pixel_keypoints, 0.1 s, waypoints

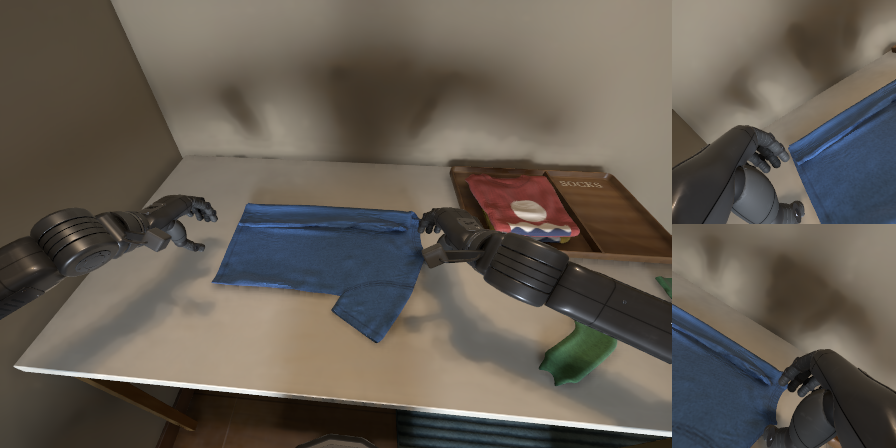R 180 39 565, -17 42 89, 0 -91 42, 50, tips 15 15 124, 21 79 126, 4 80 126, -13 80 122, -28 82 109. L -271 16 594, 24 44 87, -15 90 -41, 50, tips 15 -15 124, 21 -79 125, 4 -80 126, -13 -80 121, -28 -82 109. Base. Head 6 41. Camera 1331, -1 -69 -72

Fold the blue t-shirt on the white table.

R623487513591553509586501513t500500500i500500500m500500500r500500500l500500500 L326465513364534509376484513t500500500i500500500m500500500r500500500l500500500 B503500500 E501500
